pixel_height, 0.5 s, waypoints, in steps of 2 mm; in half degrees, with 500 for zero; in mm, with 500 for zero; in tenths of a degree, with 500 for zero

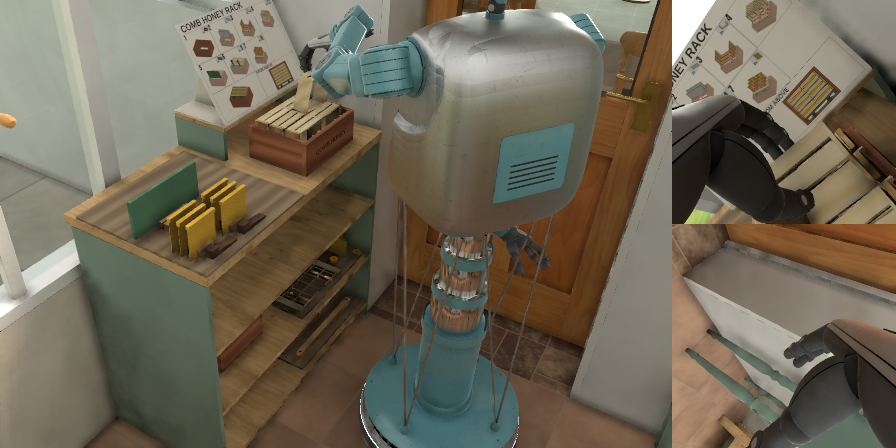R 595 1214 1500, 40 52 -75, 76 27 59, 96, tips 15 -12 123, 21 106 124, 4 106 125. L -35 800 1871, -16 99 0, 84 14 -53, 42, tips 15 -18 124, 23 -74 125, 6 -74 125. Base. Camera 1822, 2 58 81, 100 -3 0

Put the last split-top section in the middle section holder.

L311075506498500488485t500490499i499505499m500505499 B500500500
